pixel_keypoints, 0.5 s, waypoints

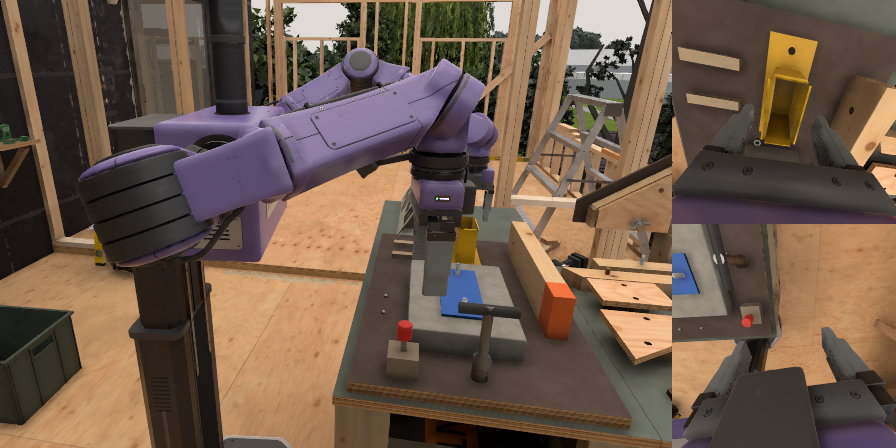R 121 56 589, -1 94 34, -4 34 -94, 94. L 339 -24 1159, -1 94 34, 98 7 -16, 74. Base. Camera 504, 1 -94 -34

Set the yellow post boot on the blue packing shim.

R599428501 L634436510647504510611501509 B500500500
